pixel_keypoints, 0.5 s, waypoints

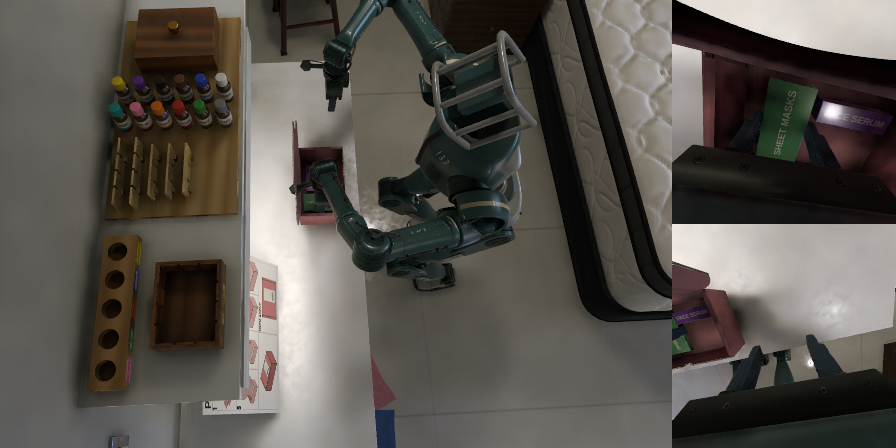R -16 -389 1594, -9 36 93, -4 -93 35, 61. L -48 -72 1615, -7 36 93, -4 -93 35, 57. Base. Camera 1514, 1 -35 -93

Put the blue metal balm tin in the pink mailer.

R497276500 L486442506484448506484485504 B500500500
